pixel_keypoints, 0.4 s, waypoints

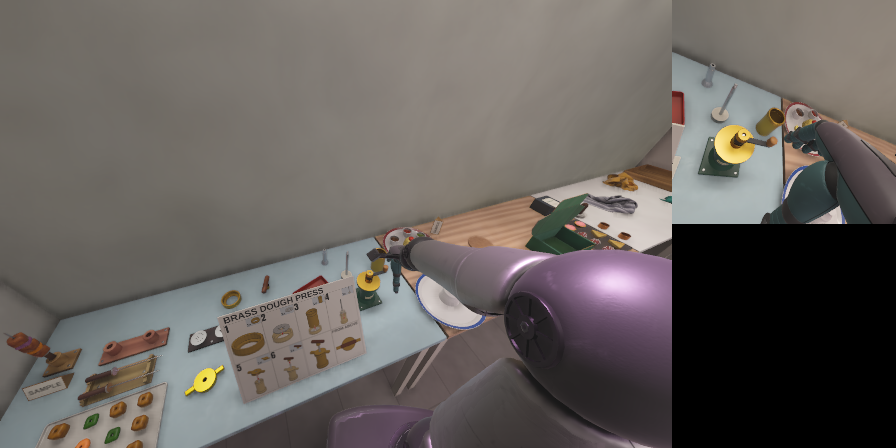R 179 153 699, 0 77 63, 5 -63 77, 96, tips 15 -12 123, 21 106 124, 4 106 125, -13 107 122, -28 104 102. Base. Camera 825, 0 -77 -64

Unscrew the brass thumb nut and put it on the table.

R563532494559596495553552495 B515500500
